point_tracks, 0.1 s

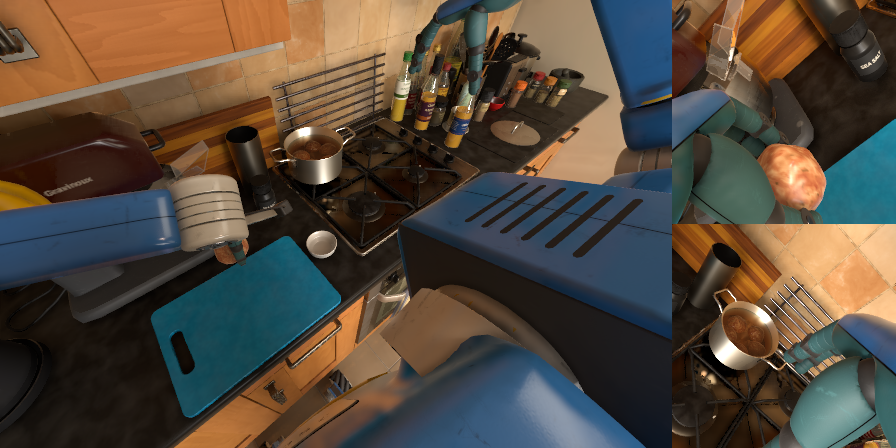R 182 -252 442, 0 64 77, -66 -58 48, 96, tips 15 -12 123, 21 106 124, 4 106 125. L -196 45 493, 0 64 77, 66 58 -48, 44, tips 15 -14 125, 22 -74 126, 4 -73 126. Base. Camera 591, 0 -64 -77
0: (470.2, -21.5, 0.350)
1: (473.2, 85.7, 0.414)
2: (414.4, 64.9, 0.470)
3: (0.015, -0.012, 0.123)
4: (0.021, 0.106, 0.124)
5: (0.004, 0.106, 0.125)
10: (207.8, 202.7, 0.400)
11: (239.8, 257.8, 0.477)
12: (223.9, 236.8, 0.508)
13: (0.015, -0.014, 0.125)
14: (0.022, -0.074, 0.126)
15: (0.004, -0.073, 0.126)
base: (0.000, 0.000, 0.000)

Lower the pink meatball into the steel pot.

0: (470.3, -21.4, 0.350)
1: (473.2, 85.8, 0.414)
2: (414.5, 65.0, 0.470)
10: (208.0, 202.4, 0.400)
11: (237.8, 255.1, 0.481)
12: (225.7, 239.1, 0.504)
13: (0.015, -0.020, 0.124)
14: (0.021, -0.071, 0.126)
15: (0.004, -0.071, 0.125)
base: (-0.002, -0.020, -0.002)
